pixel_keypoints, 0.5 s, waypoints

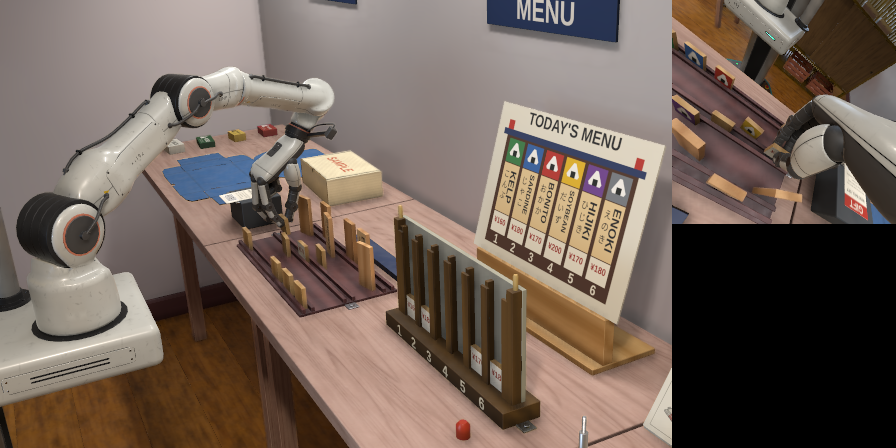R -129 -18 1938, 14 91 39, -89 29 -35, 5, tips 21 54 176, 34 80 178, 9 80 178, -14 59 81, -31 59 73. Base. Camera 732, -8 -93 -36

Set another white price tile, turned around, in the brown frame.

R447403454457474456452478455t501513496i499493498m500493497r500502499l501500500 B500500500
